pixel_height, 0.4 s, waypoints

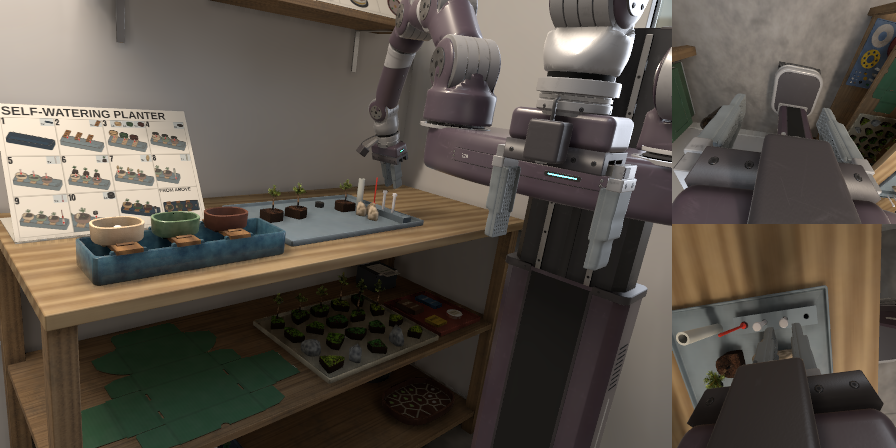R 195 264 1440, 27 93 23, 67 -1 -74, 21. L 220 128 473, 0 100 0, -65 0 76, 94. Base. Camera 380, 3 27 96, 99 -10 0

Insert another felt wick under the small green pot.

R395181116502503499500 L543238252500500500500
